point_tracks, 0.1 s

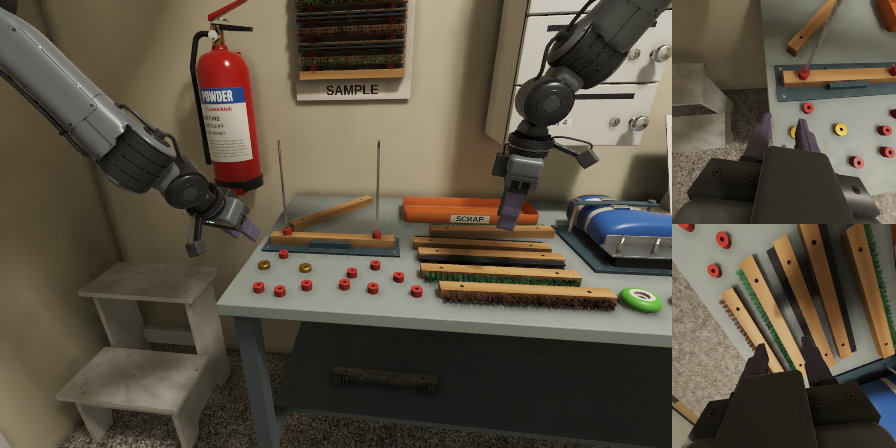R 320 -14 651, -5 88 47, 40 -41 82, 49. L -196 18 744, 28 42 87, 92 14 -36, 36. Base. Camera 402, -3 -91 -41
0: (525.1, 153.5, 0.595)
1: (505.6, 223.4, 0.623)
2: (505.3, 208.8, 0.679)
10: (211.1, 205.7, 0.640)
11: (254.7, 233.3, 0.734)
12: (233.3, 229.5, 0.754)
base: (0.000, 0.000, 0.000)

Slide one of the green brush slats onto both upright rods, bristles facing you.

0: (547.4, 150.8, 0.584)
1: (536.8, 223.7, 0.605)
2: (525.7, 208.7, 0.666)
10: (210.9, 205.8, 0.640)
11: (254.6, 233.4, 0.734)
12: (233.1, 229.5, 0.754)
